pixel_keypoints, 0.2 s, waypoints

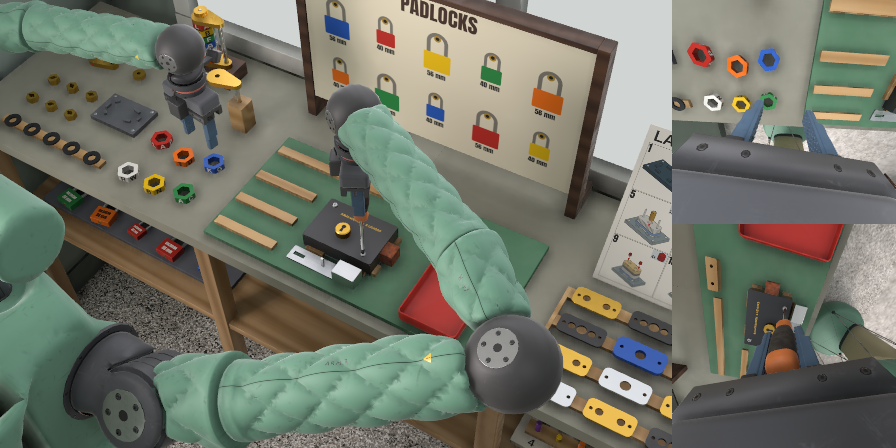R 41 -39 1554, 6 64 77, -11 77 -63, 29. L -263 -174 1747, 6 64 76, 74 49 -47, 56. Camera 1361, -6 -64 -76

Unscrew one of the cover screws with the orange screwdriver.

R520393501520459495525472507 L354295500
